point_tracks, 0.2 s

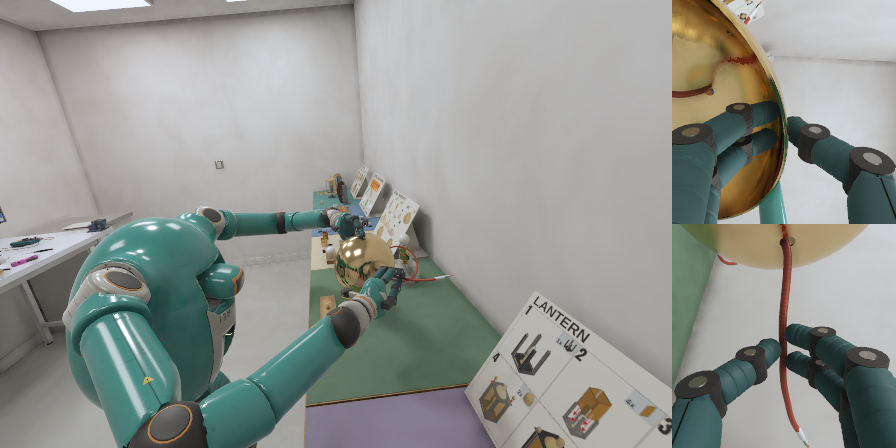R 150 135 741, 60 -25 76, -14 -97 -21, 2, tips 0 -11 147, 12 9 148, -12 8 148. L 72 35 835, 37 25 -90, -10 -95 -30, 1, tips 0 7 144, 12 -11 146, -12 -12 147. Base. Camera 643, -10 -95 -30
0: (371.3, 299.7, 0.650)
1: (396.4, 282.1, 0.743)
2: (395.6, 273.7, 0.739)
3: (0.000, -0.011, 0.147)
4: (0.012, 0.009, 0.148)
5: (-0.012, 0.008, 0.148)
10: (343.8, 224.6, 0.942)
11: (360.6, 231.9, 0.831)
12: (361.2, 239.1, 0.838)
13: (0.000, 0.007, 0.144)
14: (0.012, -0.011, 0.146)
15: (-0.012, -0.012, 0.147)
base: (0.000, 0.000, 0.000)

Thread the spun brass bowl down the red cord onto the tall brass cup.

0: (380.4, 296.2, 0.645)
1: (410.2, 278.6, 0.728)
2: (409.1, 270.9, 0.724)
3: (0.000, -0.001, 0.143)
4: (0.012, 0.001, 0.145)
5: (-0.012, 0.001, 0.145)
10: (346.4, 222.3, 0.957)
11: (363.6, 229.1, 0.847)
12: (364.1, 235.8, 0.852)
13: (0.000, 0.000, 0.140)
14: (0.012, -0.006, 0.144)
15: (-0.012, -0.006, 0.144)
